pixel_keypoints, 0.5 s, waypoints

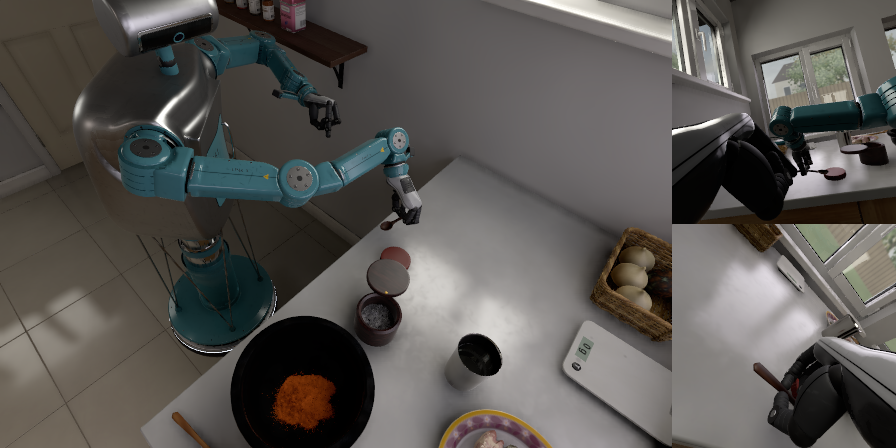R 183 -10 990, -12 70 71, 51 65 -56, 0, tips 18 36 106, 19 56 108, 6 44 64. L -23 -261 1024, 18 98 -3, -79 16 60, 0, tips 21 -44 81, 17 -47 124, 6 -44 74. Camera 773, 5 -66 -75

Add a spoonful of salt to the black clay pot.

R592470340593514362598526351t501505498i501495498m500501499 L484304500t501499500i499500500m500500500
